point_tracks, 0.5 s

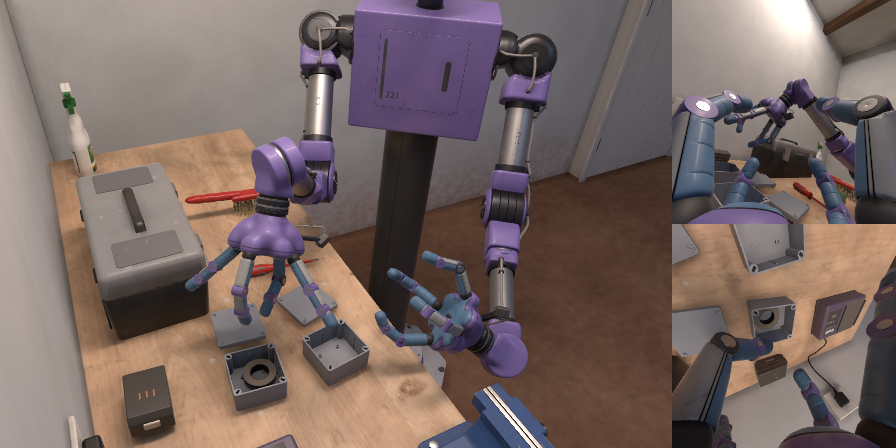R -145 159 988, -16 98 9, -36 3 -93, 49, tips 0 -35 178, 146 0 158, 0 34 179, -145 0 159. L 133 123 1032, -78 -55 -30, 60 -79 -11, 124, tips 0 72 179, 72 0 178, 0 -71 179, -71 0 178. Camera 887, 4 -80 -60
0: (265.2, 245.8, 0.977)
1: (264.4, 307.1, 1.020)
2: (245.5, 313.9, 0.956)
3: (0.000, -0.035, 0.178)
4: (0.146, 0.000, 0.158)
5: (0.000, 0.034, 0.179)
6: (-0.145, 0.000, 0.159)
10: (450.4, 319.1, 1.068)
11: (428.5, 258.1, 1.024)
12: (382.2, 317.0, 1.040)
13: (0.000, 0.072, 0.179)
14: (0.072, 0.000, 0.178)
15: (0.000, -0.071, 0.179)
16: (-0.071, 0.000, 0.178)

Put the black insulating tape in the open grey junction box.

0: (265.8, 243.1, 0.979)
1: (264.6, 304.6, 1.021)
2: (245.7, 310.8, 0.956)
4: (0.145, 0.000, 0.158)
6: (-0.146, 0.000, 0.157)
10: (450.3, 319.1, 1.068)
11: (428.5, 258.1, 1.024)
12: (382.1, 317.1, 1.040)
16: (-0.072, 0.000, 0.178)
